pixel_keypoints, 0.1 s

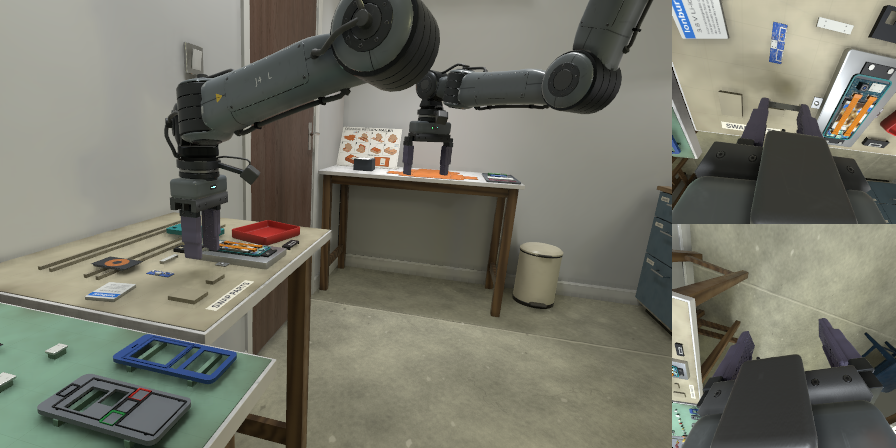R 234 -140 1042, -4 97 24, 97 -2 26, 94. L -232 40 696, -4 97 25, 28 -23 93, 42. Base. Camera 268, 4 -97 -24

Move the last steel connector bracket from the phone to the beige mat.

R593348500 L347447471360544467341558478 B500500500
